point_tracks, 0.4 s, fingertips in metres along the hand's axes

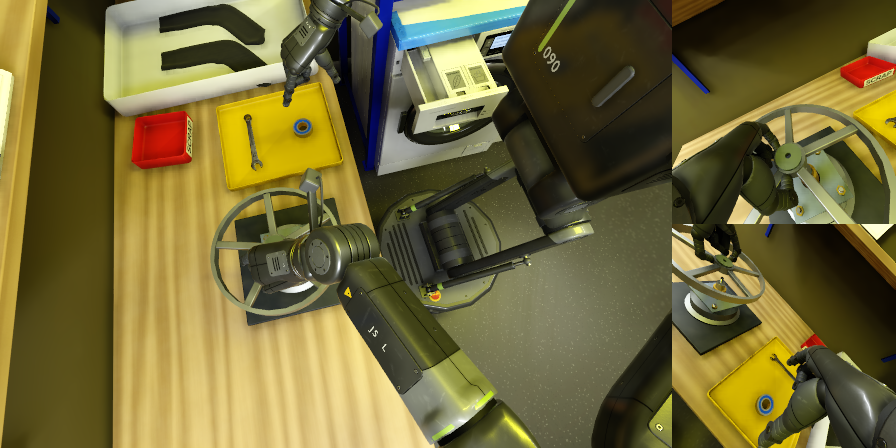R -52 -279 644, 6 31 95, -88 46 -10, 72, tips 15 -12 123, 15 105 124, 6 43 75, -10 40 66, -22 39 60. L -103 55 570, -3 6 100, 98 -22 4, 20, tips 16 -25 107, 16 -75 108, 6 -45 63, -10 -43 56, -22 -41 51. Base. Camera 710, -6 -31 -95
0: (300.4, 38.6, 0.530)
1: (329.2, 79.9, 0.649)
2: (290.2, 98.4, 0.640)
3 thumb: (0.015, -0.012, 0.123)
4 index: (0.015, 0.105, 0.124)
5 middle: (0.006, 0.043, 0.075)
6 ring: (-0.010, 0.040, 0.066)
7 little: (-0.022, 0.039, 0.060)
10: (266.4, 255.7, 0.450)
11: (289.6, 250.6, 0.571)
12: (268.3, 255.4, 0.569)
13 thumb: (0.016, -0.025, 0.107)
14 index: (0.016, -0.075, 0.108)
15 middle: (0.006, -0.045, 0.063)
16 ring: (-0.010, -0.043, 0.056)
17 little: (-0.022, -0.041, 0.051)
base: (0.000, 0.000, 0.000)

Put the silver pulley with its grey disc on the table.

0: (300.8, 38.7, 0.530)
1: (329.5, 80.1, 0.648)
2: (290.4, 98.6, 0.639)
4 index: (0.016, 0.106, 0.124)
5 middle: (0.006, 0.044, 0.075)
10: (277.3, 316.6, 0.422)
11: (294.3, 296.8, 0.542)
12: (280.2, 300.1, 0.541)
13 thumb: (0.020, -0.056, 0.089)
14 index: (0.024, -0.038, 0.084)
17 little: (-0.021, -0.041, 0.051)
